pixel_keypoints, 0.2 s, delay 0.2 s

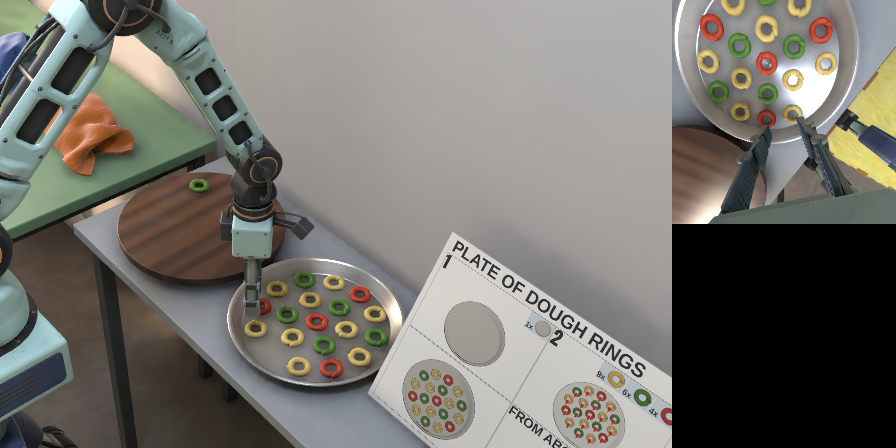R -139 117 1469, -7 77 64, 1 64 -77, 46. Base. Camera 1110, 6 -77 -64

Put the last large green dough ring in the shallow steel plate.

R399456544399518542400558541 B500500500
